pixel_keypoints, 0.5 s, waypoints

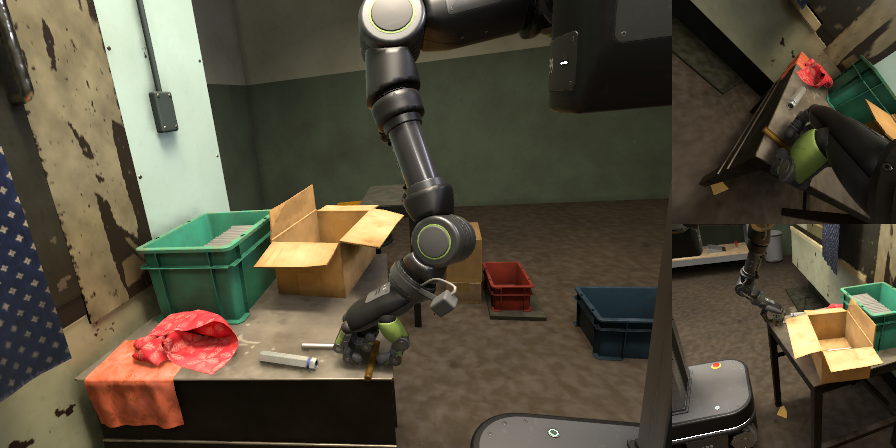R 50 203 585, 10 95 28, -96 2 28, 11, tips 19 32 97, 21 69 98, 6 50 71, -12 46 64, -26 44 58. Camera 861, -10 -95 -28

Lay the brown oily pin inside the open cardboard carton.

R527595500542707501526706498t500505500i500495499m500500500r500500500l500500499
